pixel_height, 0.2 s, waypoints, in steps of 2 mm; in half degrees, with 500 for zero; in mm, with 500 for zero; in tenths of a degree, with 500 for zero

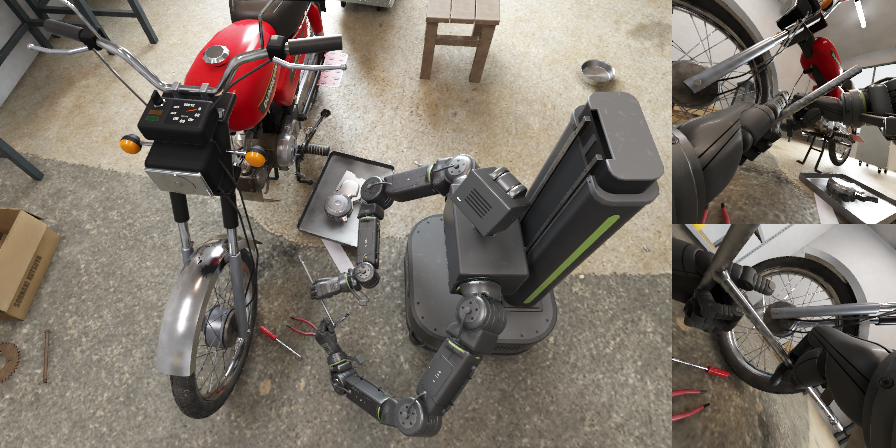R -175 1333 444, -63 78 3, -73 -58 -35, 0, tips 11 45 97, 18 21 93, 5 38 49, -9 36 47, -19 35 43. L -118 1355 385, 14 19 97, 78 59 -22, 0, tips 53 -81 66, 19 -40 56, 4 -40 52, -10 -38 48, -24 -38 44. Base. Camera 1551, -7 88 47, 100 7 0

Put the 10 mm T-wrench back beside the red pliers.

R312296110500498500500t509529477i505481478m501500504r500500500l500500501 L330317098500500499500t500501501i500500497m500498497r500499497l500500500 B495490565
